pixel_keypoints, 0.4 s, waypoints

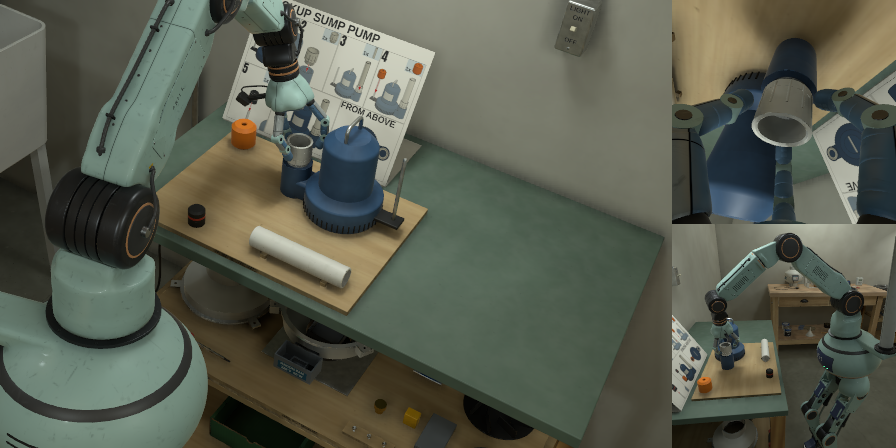R -74 -159 1767, 16 84 52, 51 -52 68, 63, tips 0 -40 147, 34 19 146, -34 19 147. Base. Camera 1157, 11 -75 -65

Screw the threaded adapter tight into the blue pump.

R451299500468394495456369505t500500500i500500500m500500500 B500500500
